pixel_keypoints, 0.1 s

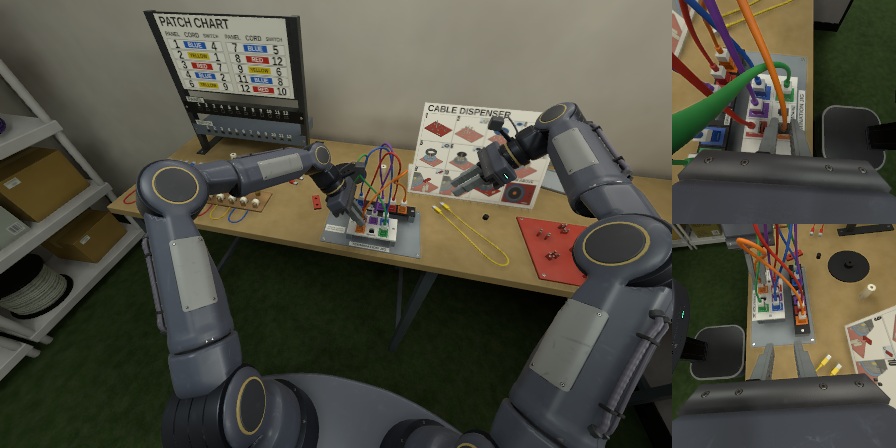R 314 -97 647, -61 44 66, 22 -71 67, 28. L 73 -14 721, 58 64 50, -22 71 -66, 16. Base. Camera 594, 0 -68 -73

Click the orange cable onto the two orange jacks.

R668401501620452501618435501 L501452512524499520525492505 B500500500
